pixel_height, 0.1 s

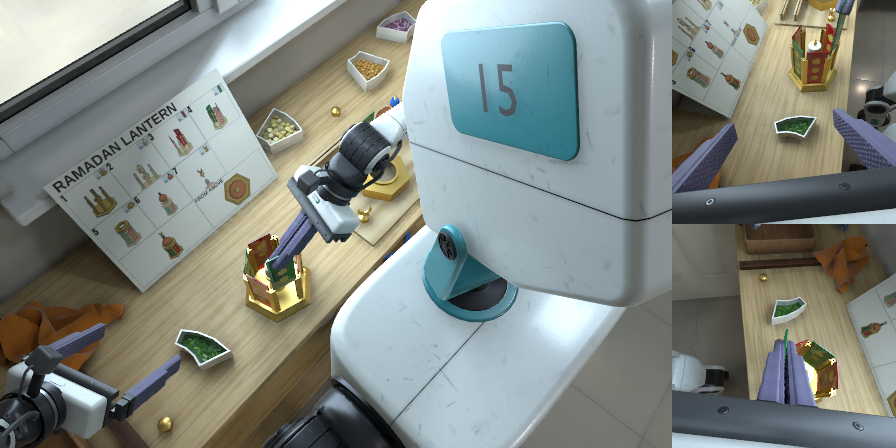R -97 747 368, -55 76 -34, -53 0 85, 2. L -312 735 208, 25 74 62, 93 0 -37, 128. Base. Camera 978, 0 86 51, 100 0 0

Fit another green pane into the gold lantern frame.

R279260227500500500498
